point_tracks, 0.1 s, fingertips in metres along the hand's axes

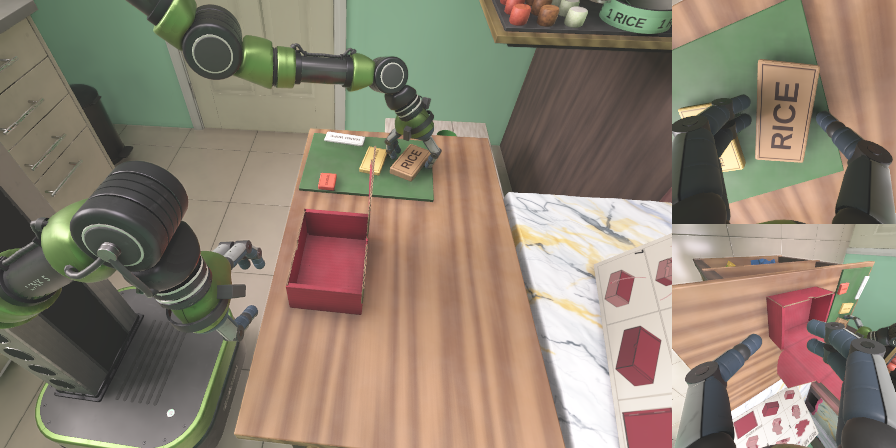R -121 89 552, 25 12 96, -2 -99 13, 49, tips 0 -34 145, 12 33 147, -12 33 146. L 190 -167 985, 11 52 85, 84 40 -36, 73, tips 0 45 145, 12 -44 147, -12 -44 147. Base. Camera 663, -1 -66 -75
0: (199.3, 290.8, 0.436)
1: (248.6, 312.0, 0.547)
2: (248.9, 261.8, 0.556)
3 thumb: (0.000, -0.034, 0.145)
4 index: (0.012, 0.033, 0.147)
5 middle: (-0.012, 0.033, 0.146)
10: (413.5, 121.2, 0.884)
11: (428.0, 162.8, 0.969)
12: (394.3, 150.2, 1.002)
13 thumb: (0.000, 0.045, 0.145)
14 index: (0.012, -0.044, 0.147)
15 middle: (-0.012, -0.044, 0.147)
base: (0.000, 0.000, 0.000)

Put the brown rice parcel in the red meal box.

0: (199.3, 290.9, 0.436)
1: (248.5, 311.9, 0.547)
2: (248.8, 262.0, 0.556)
5 middle: (-0.012, 0.034, 0.146)
10: (412.9, 123.2, 0.888)
11: (427.5, 164.5, 0.973)
12: (393.9, 151.9, 1.006)
13 thumb: (0.000, 0.046, 0.145)
14 index: (0.012, -0.045, 0.147)
15 middle: (-0.012, -0.045, 0.147)
